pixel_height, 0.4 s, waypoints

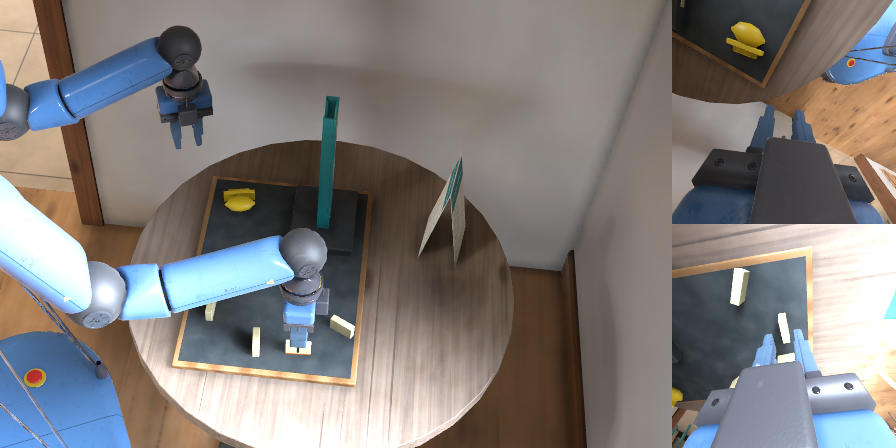R 14 1501 971, 0 100 0, -5 0 -100, 28. L -205 1439 1355, 0 100 -1, -96 0 -27, 28. Base. Camera 1577, 4 78 63, 100 -5 0

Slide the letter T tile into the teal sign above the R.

R297341046500500500500 L186137138 B500500500
